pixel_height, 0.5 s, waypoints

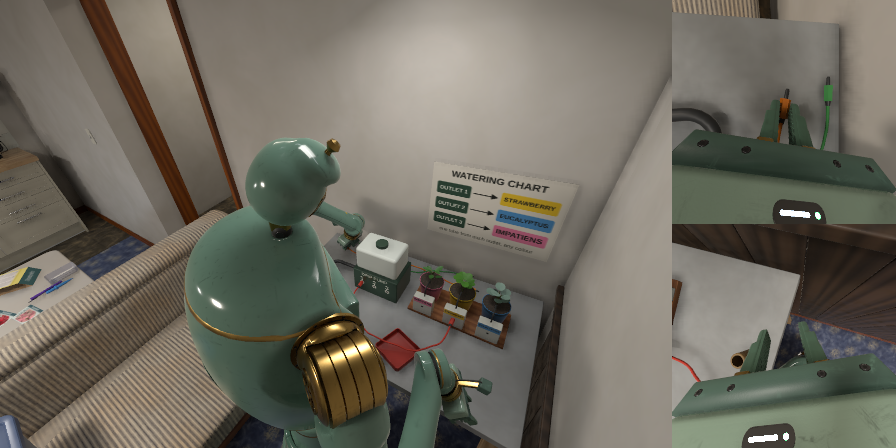R 252 838 339, 50 87 -5, -10 0 -100, 41. L -35 914 1093, -21 89 40, 76 -11 64, 13. Base. Camera 954, -5 58 81, 100 9 0

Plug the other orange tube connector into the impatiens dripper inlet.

R468409115 L345210244535549528487 B500500500
